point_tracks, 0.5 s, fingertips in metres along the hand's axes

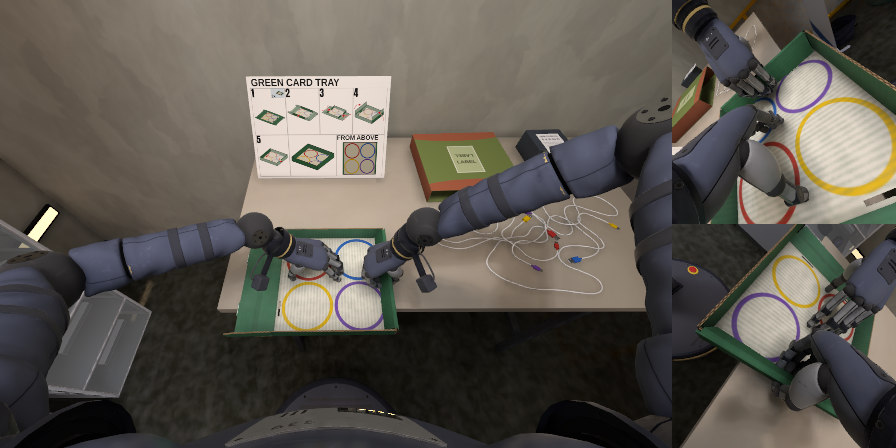R 122 143 685, 28 55 79, -96 17 22, 19, tips 15 31 123, 22 63 125, 4 66 125, -12 63 121, -28 63 109. L -53 134 702, 2 57 82, -100 2 1, 96, tips 16 9 122, 21 -105 124, 4 -106 125, -13 -107 122, -28 -103 103. Base. Head 0 54. Camera 1464, 0 -58 -81
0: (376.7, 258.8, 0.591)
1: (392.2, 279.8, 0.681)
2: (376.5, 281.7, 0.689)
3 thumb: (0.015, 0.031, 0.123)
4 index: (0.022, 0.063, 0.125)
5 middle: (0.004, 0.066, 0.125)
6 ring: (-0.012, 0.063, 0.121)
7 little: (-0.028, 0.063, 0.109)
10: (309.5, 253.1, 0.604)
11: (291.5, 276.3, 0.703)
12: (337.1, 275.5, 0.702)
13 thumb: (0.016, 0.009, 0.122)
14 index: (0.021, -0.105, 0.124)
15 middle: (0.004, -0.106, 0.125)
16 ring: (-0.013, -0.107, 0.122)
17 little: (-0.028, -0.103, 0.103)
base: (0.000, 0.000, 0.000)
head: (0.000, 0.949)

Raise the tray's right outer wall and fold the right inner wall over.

0: (377.8, 258.6, 0.595)
1: (389.1, 280.2, 0.686)
2: (381.1, 281.1, 0.691)
3 thumb: (0.021, 0.072, 0.102)
4 index: (0.020, 0.040, 0.115)
5 middle: (0.004, 0.051, 0.119)
6 ring: (-0.012, 0.056, 0.119)
7 little: (-0.028, 0.062, 0.109)
10: (309.4, 255.2, 0.613)
11: (292.1, 278.3, 0.710)
12: (333.2, 277.9, 0.711)
13 thumb: (0.018, 0.008, 0.123)
15 middle: (0.004, -0.097, 0.128)
17 little: (-0.028, -0.105, 0.102)
